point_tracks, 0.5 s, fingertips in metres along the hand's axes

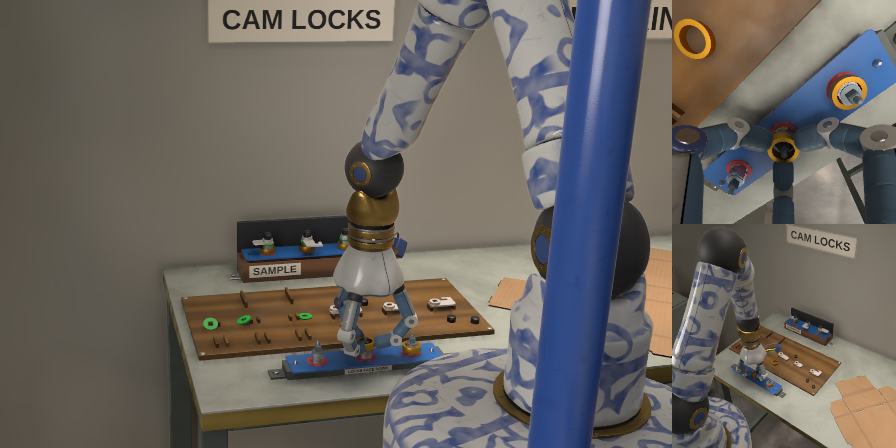R 39 166 1341, -4 94 34, 53 30 -79, 21, tips 0 -19 131, 16 8 131, -16 9 131. Base. Camera 621, 3 -94 -33
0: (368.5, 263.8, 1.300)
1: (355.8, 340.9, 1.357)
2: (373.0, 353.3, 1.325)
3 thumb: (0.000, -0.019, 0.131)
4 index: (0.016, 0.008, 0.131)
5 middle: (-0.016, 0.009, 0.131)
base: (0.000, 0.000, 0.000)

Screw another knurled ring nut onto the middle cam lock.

0: (368.2, 272.9, 1.305)
1: (358.6, 351.7, 1.356)
2: (369.7, 359.6, 1.335)
3 thumb: (0.000, -0.016, 0.130)
4 index: (0.011, 0.005, 0.128)
5 middle: (-0.011, 0.006, 0.128)
